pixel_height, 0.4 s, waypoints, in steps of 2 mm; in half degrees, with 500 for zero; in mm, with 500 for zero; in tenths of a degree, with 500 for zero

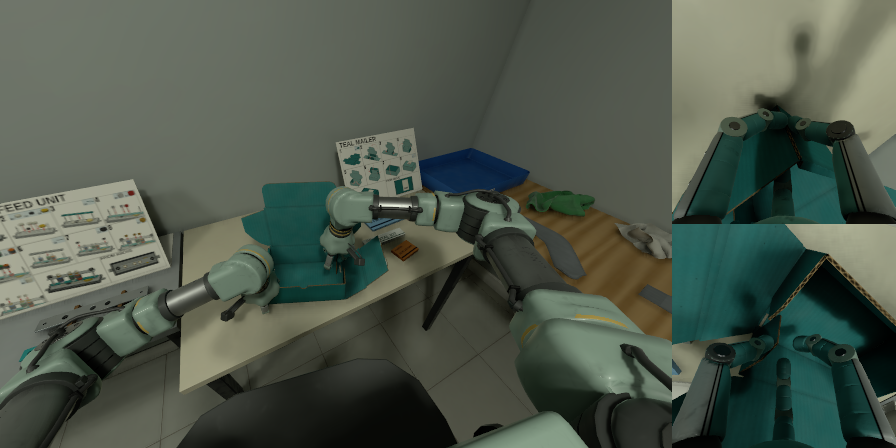R -9 528 453, -13 98 17, -98 -11 -14, 25, tips 0 -22 147, 17 10 147, -17 9 146. L -200 569 353, -13 93 33, -98 -18 11, 6, tips 0 13 144, 12 3 141, -6 -6 144. Base. Camera 1411, 0 65 76, 100 0 0

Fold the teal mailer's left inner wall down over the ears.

R332255448500500500499t500502500i500500500m500500500 L264295421500500501502t502473481i486509491m501517495 B500500500
